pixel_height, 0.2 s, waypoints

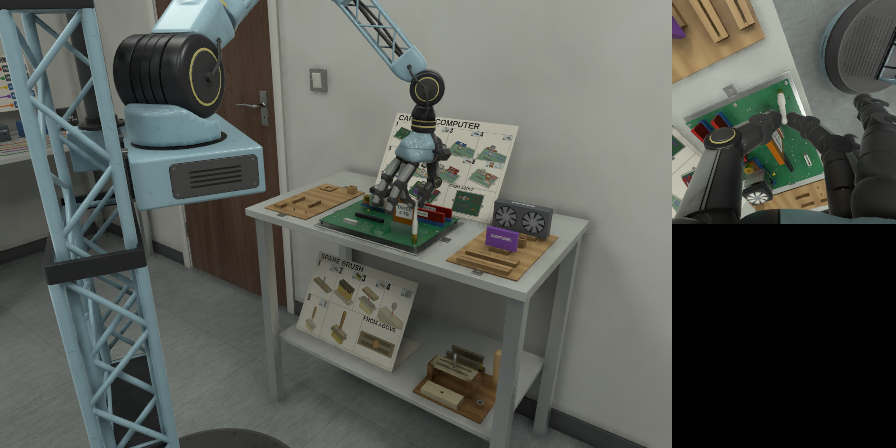R 194 437 1222, -7 100 -3, -90 -7 -43, 2, tips 0 -14 176, 30 94 177, 0 11 178, -30 96 176. Base. Camera 570, -1 38 93, 100 2 0

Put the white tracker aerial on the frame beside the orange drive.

R415199133500499500502t500499500i500500500m500501500r500500500 B500500500
